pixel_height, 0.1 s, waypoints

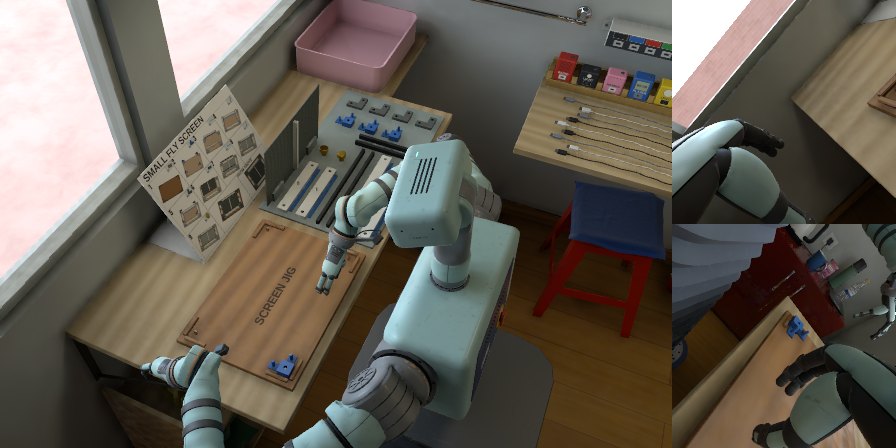R -14 1309 959, -11 99 5, -49 -1 -87, 42, tips 12 12 104, 18 67 106, 3 67 105. L -355 1254 659, -9 99 5, 90 10 -42, 81, tips 13 10 103, 18 -89 104, 3 -90 105. Base. Camera 1384, 0 75 66, 100 0 0

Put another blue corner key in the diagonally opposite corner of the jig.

R347252076500500500501t500500500i500501500m500500500 L169381130 B500501500
